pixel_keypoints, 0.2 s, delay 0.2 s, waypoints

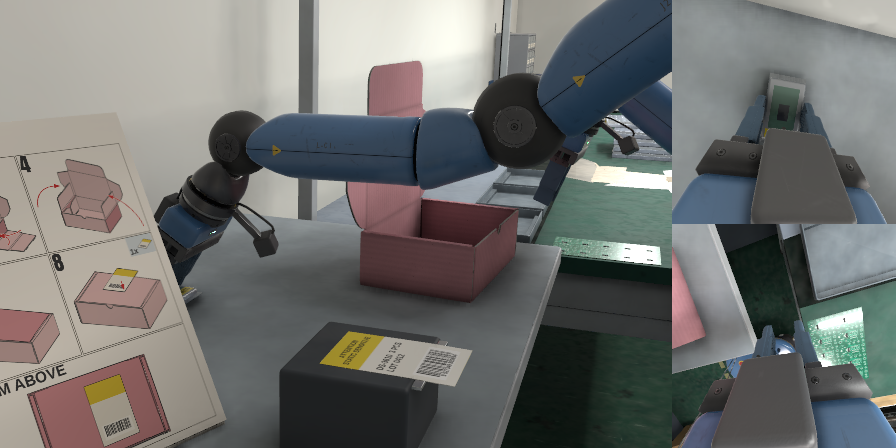R 354 -51 1376, -32 87 38, 44 -22 87, 29. L -224 78 1035, -51 77 38, 33 -23 91, 51. Base. Camera 358, 2 -97 -25

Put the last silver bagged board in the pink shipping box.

R739357500705457500711449500 L367428488338531487309552490 B500500500
